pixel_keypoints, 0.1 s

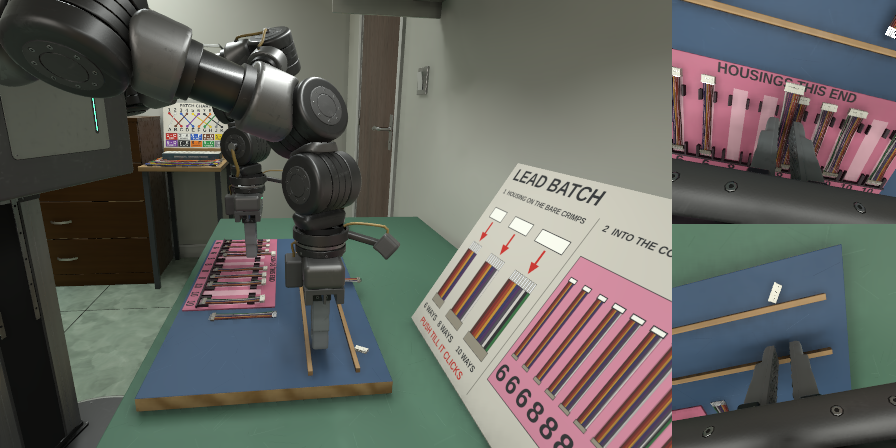R -22 149 534, -2 96 28, 13 28 -95, 14. L -170 52 801, -1 96 28, 13 27 -95, 13. Camera 339, 2 -96 -28

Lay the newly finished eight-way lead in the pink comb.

R484540500 L408449551410534558411529541
